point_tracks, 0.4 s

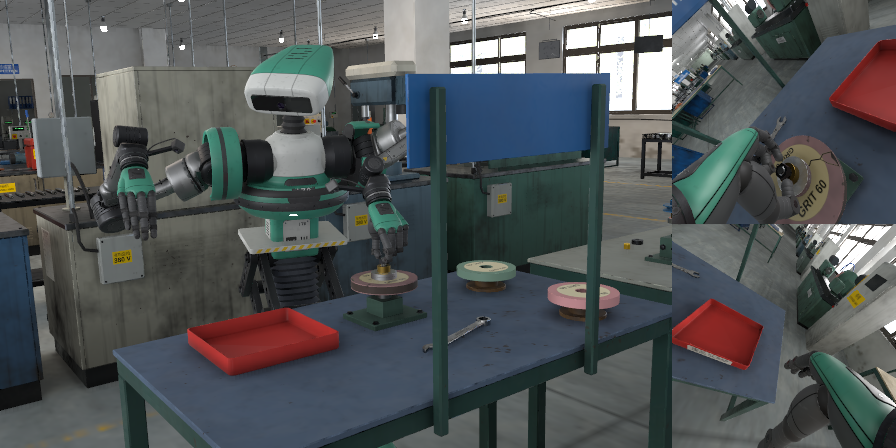R -404 10 1455, 5 98 17, 32 14 -93, 96, tips 15 -12 123, 21 106 124, 4 106 125, -13 107 122, -28 104 102. L 105 87 1509, 4 98 18, -29 -16 94, 15, tips 18 -25 106, 17 -69 107, 6 -43 74, -10 -40 65, -21 -39 58. Base. Camera 475, -4 -98 -17
0: (142.3, 172.4, 1.435)
1: (146.1, 223.8, 1.510)
2: (149.6, 231.9, 1.401)
3: (0.015, -0.012, 0.123)
4: (0.021, 0.106, 0.124)
5: (0.004, 0.106, 0.125)
6: (-0.013, 0.107, 0.122)
7: (-0.028, 0.104, 0.102)
10: (380.4, 208.8, 1.487)
11: (378.9, 260.0, 1.525)
12: (384.6, 263.4, 1.492)
13: (0.018, -0.025, 0.106)
14: (0.017, -0.069, 0.107)
15: (0.006, -0.043, 0.074)
16: (-0.010, -0.040, 0.065)
17: (-0.021, -0.039, 0.058)
base: (0.000, 0.000, 0.000)

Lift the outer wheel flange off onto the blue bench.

0: (142.4, 172.4, 1.435)
1: (146.2, 223.9, 1.509)
2: (149.6, 232.1, 1.401)
10: (381.2, 208.8, 1.485)
11: (384.7, 260.2, 1.522)
12: (379.7, 263.7, 1.490)
14: (0.017, -0.068, 0.107)
16: (-0.010, -0.040, 0.066)
17: (-0.021, -0.039, 0.060)
